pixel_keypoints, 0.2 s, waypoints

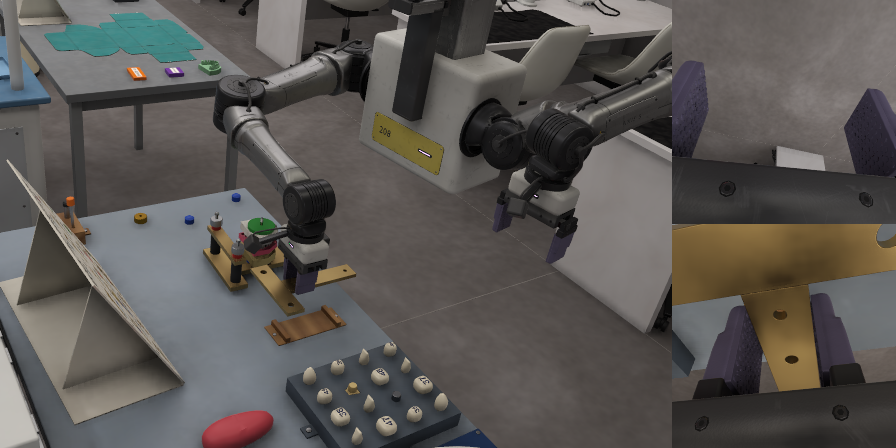R -70 107 1436, -13 85 51, -53 -50 69, 35. L 308 21 1202, -13 84 52, -67 -46 58, 94. Base. Camera 948, 13 -85 -52

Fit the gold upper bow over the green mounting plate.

R460464505457548514451540497 L711420500 B500500500
